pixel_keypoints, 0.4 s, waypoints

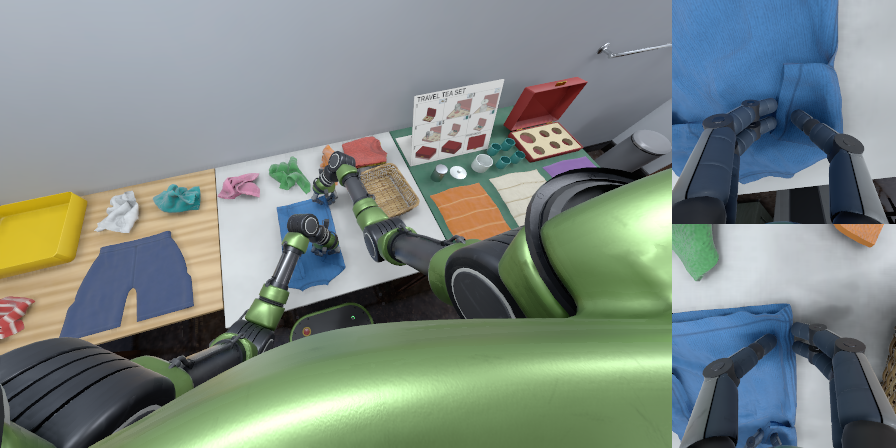R -48 -99 1003, 0 44 90, 96 -24 12, 16, tips 0 -17 145, 12 16 147, -12 16 147. L -41 110 899, -5 43 90, 99 12 0, 15, tips 0 16 146, 12 -16 147, -12 -15 147. Base. Camera 1658, 0 -44 -90

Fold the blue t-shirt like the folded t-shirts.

R485442501484466502489465500t500508500i500492500m500493500 L491523501493541501487540500t500491500i500508500m500509500 B500500500
